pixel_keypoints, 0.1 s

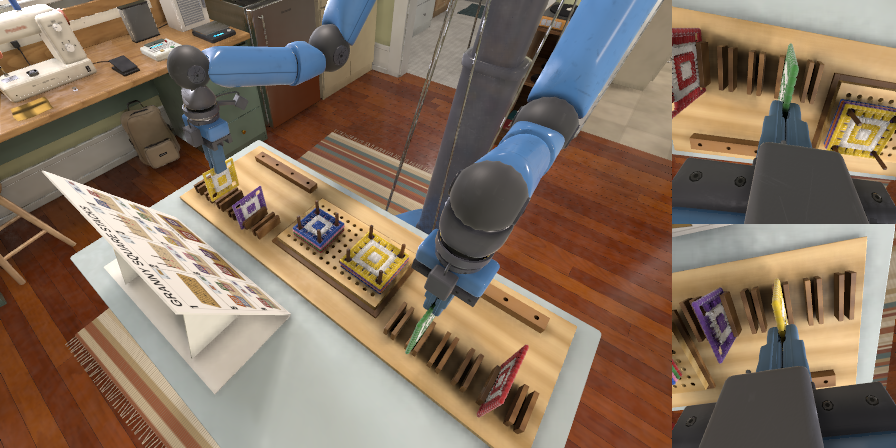R -278 -137 768, -3 68 73, -78 -47 41, 6. L 157 123 511, -2 68 73, -75 -49 44, 6. Base. Camera 634, -2 -64 -77

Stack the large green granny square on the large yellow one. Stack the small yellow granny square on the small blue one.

R375316488384395479378390474 L638502480601586460613599463 B500500500
